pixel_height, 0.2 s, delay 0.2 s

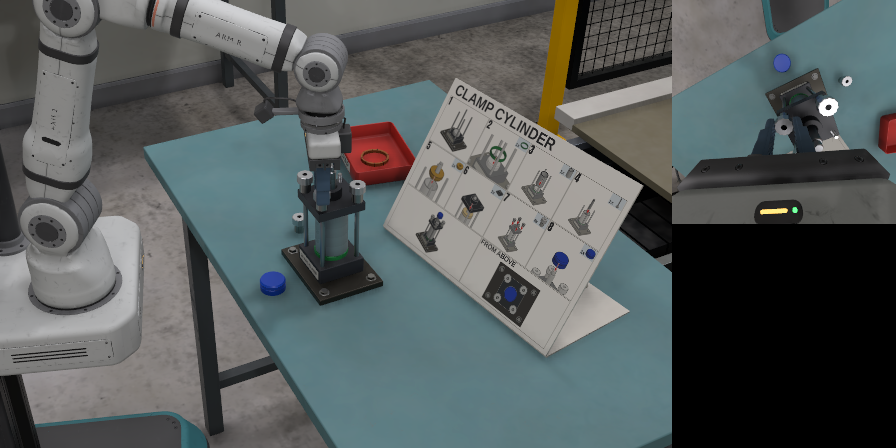R -21 835 1260, 0 100 0, -10 0 99, 25. Camera 1027, 0 58 81, 100 0 0

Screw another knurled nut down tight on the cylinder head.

R322191191500501500510
